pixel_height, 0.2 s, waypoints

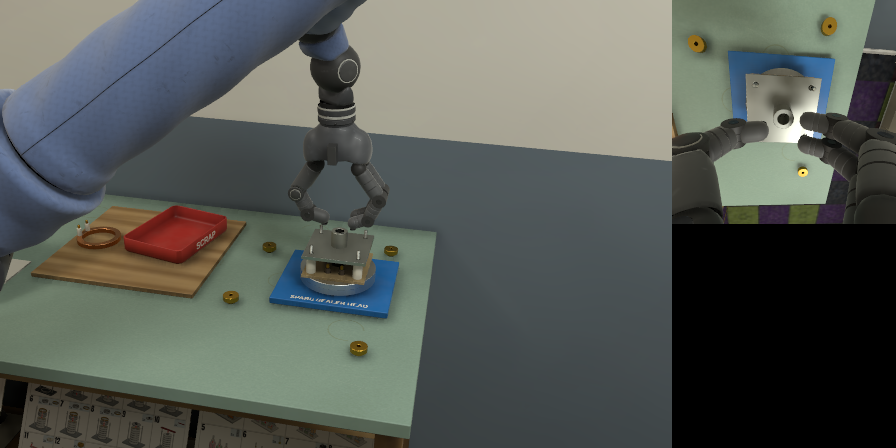R 24 493 1044, 6 100 0, 98 -6 -19, 33, tips 0 -29 159, 15 27 160, -15 27 160. Base. Camera 620, 2 43 90, 100 -4 0

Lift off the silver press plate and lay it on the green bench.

R337224123499500501501t500500500i500500500m500500500 B500500500
